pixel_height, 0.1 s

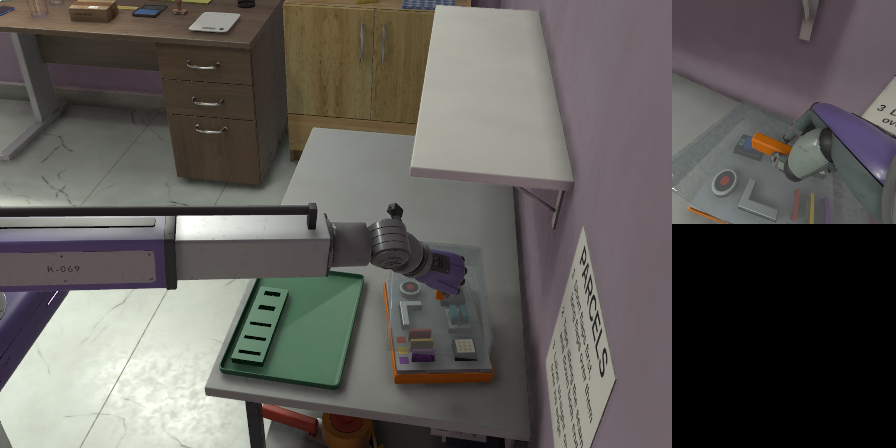R 199 847 971, 1 87 49, 100 1 -4, 0, tips 18 37 122, 17 63 123, 7 33 70, -8 29 64, -17 31 57. Base. Camera 997, 0 59 80, 100 0 0

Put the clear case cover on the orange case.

R438278150499494499501t504528486i504471489m500500500r500499499l501500501 B500500500
